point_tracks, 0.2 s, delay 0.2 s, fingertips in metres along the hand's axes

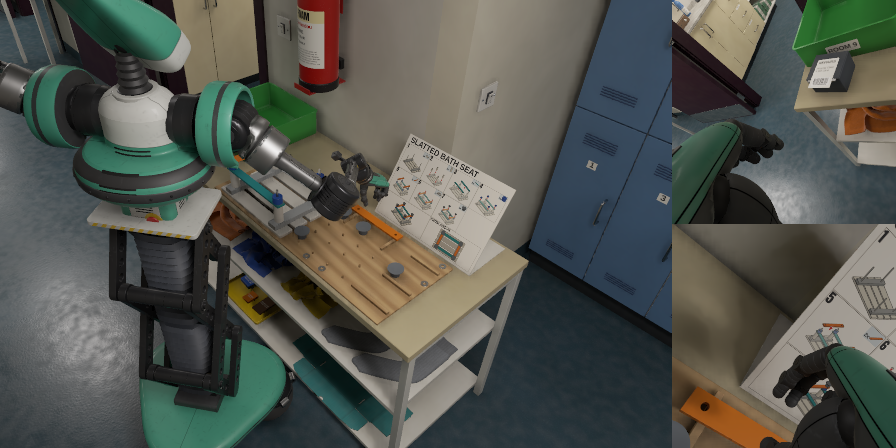R 120 -82 1831, -1 77 64, 75 -42 51, 36, tips 15 21 124, 23 73 125, 6 72 125, -10 40 66, -22 39 60. L -767 -309 1719, -1 77 64, -17 63 -76, 96, tips 15 12 123, 21 -106 124, 4 -106 125, -13 -107 122, -28 -104 102. Base. Camera 1220, 2 -76 -65
0: (372.6, 169.1, 1.754)
1: (364.5, 202.0, 1.817)
2: (376.4, 195.4, 1.845)
3 thumb: (0.015, 0.021, 0.124)
4 index: (0.023, 0.073, 0.125)
5 middle: (0.006, 0.072, 0.125)
6 ring: (-0.010, 0.040, 0.066)
7 little: (-0.022, 0.039, 0.060)
10: (81.4, 90.3, 1.641)
11: (82.7, 134.7, 1.675)
12: (101.4, 116.5, 1.763)
13 thumb: (0.015, 0.012, 0.123)
14 index: (0.021, -0.106, 0.124)
15 middle: (0.004, -0.106, 0.125)
16 ring: (-0.013, -0.107, 0.122)
17 little: (-0.028, -0.104, 0.102)
base: (0.000, 0.000, 0.000)

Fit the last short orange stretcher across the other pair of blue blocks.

0: (371.2, 176.1, 1.771)
1: (363.5, 208.4, 1.835)
2: (375.2, 201.7, 1.863)
3 thumb: (0.015, 0.022, 0.124)
5 middle: (0.006, 0.071, 0.125)
7 little: (-0.021, 0.039, 0.059)
10: (81.3, 90.4, 1.641)
11: (82.6, 134.7, 1.675)
12: (101.3, 116.5, 1.762)
